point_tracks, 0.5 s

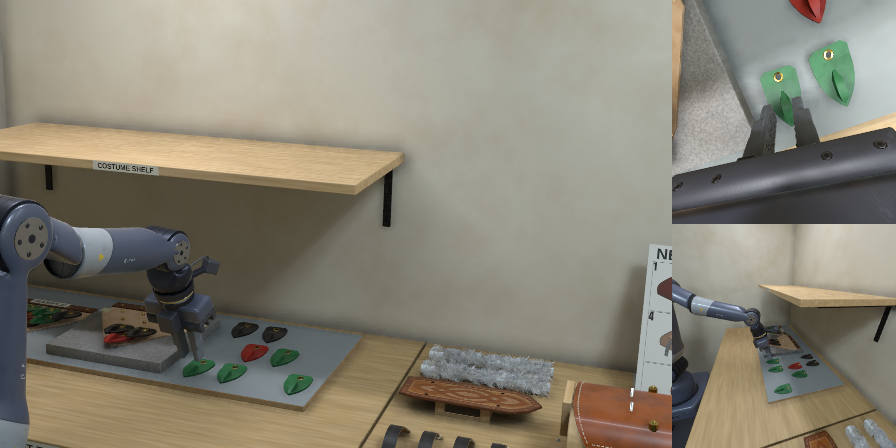R -258 226 1600, 12 83 54, 91 13 -40, 21. Base. Camera 684, 3 -97 -25
0: (175.6, 297.2, 1.535)
1: (180.3, 348.2, 1.609)
2: (199.7, 352.5, 1.592)
base: (0.000, 0.000, 0.000)

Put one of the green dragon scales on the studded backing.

0: (175.7, 302.1, 1.538)
1: (180.4, 352.8, 1.611)
2: (199.7, 357.2, 1.595)
